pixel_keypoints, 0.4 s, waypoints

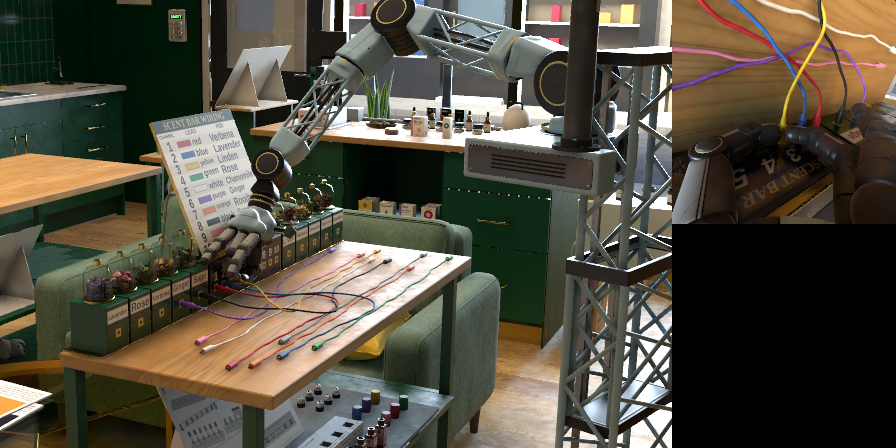R -223 130 2348, -26 93 -26, -32 -34 -88, 3, tips 0 -15 158, 30 96 175, 0 11 161, -30 118 163. Base. Camera 1569, 2 -98 -22

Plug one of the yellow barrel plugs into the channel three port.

R413510500400585500397581502t500515490i500500500m500475482r500493505 B500500500
